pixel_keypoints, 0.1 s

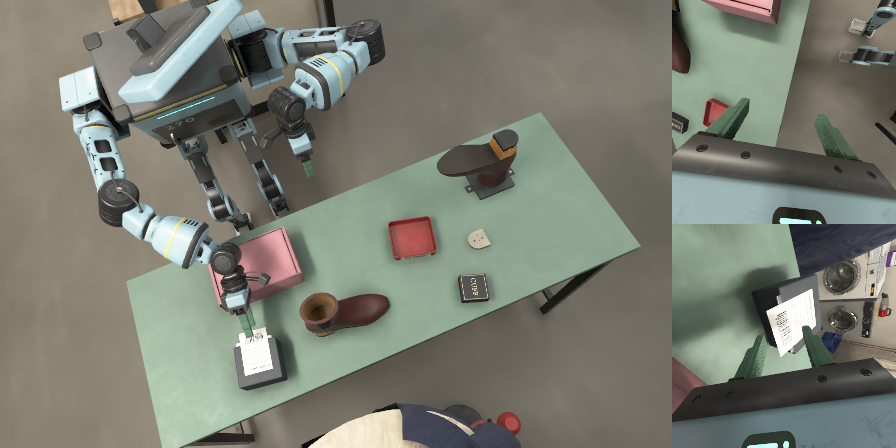R -235 282 1309, 24 93 29, 8 28 -96, 50. L -87 -178 1333, 15 52 84, -34 -77 54, 92. Base. Camera 1376, -10 -41 -91

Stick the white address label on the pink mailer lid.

R401601496416650496413669496 L458359500 B500500500
